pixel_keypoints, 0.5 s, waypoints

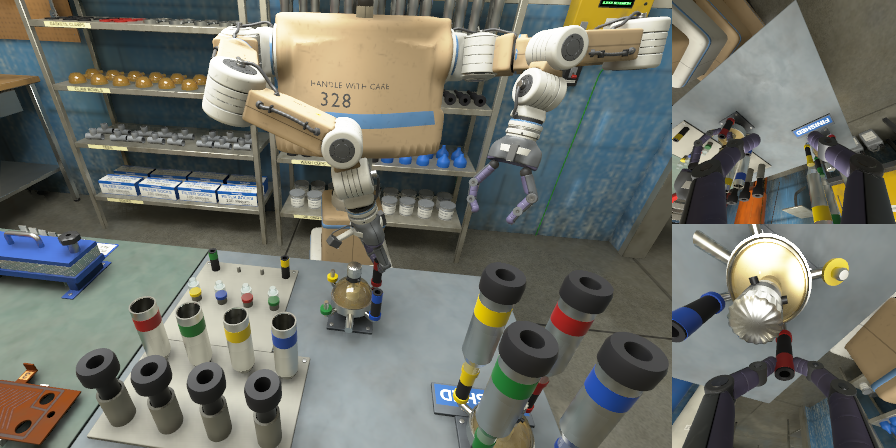R 94 89 796, 27 72 64, -38 -53 76, 12, tips 0 -14 143, 0 14 146. L 317 -26 721, -24 93 27, 79 34 -51, 54, tips 0 36 146, 0 -35 147. Base. Camera 1357, 3 -84 -54

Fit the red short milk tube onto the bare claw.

R529487485547559474535536499t500486502i500514501 L677392500675490498635470502t500501500i500500500 B500500500
